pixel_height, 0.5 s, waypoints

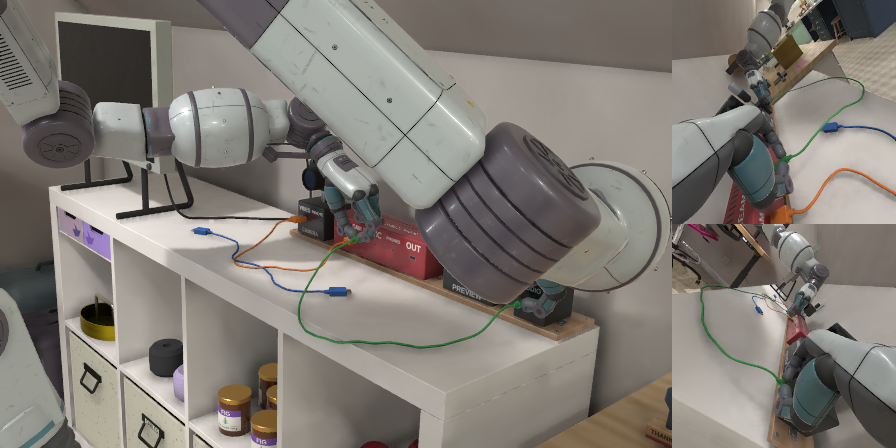R 301 448 1134, 3 94 34, -61 -25 75, 0, tips 25 44 134, 27 70 135, 9 56 79. L 59 428 1373, 23 97 -2, -64 16 75, 0, tips 24 -43 133, 27 -69 135, 9 -55 82. Camera 493, 1 28 96, 100 -3 0

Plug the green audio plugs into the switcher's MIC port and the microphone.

R522303044500500500501t501513493i502490494m500500500 L359247047520500520500t501496498i501503499m500500500
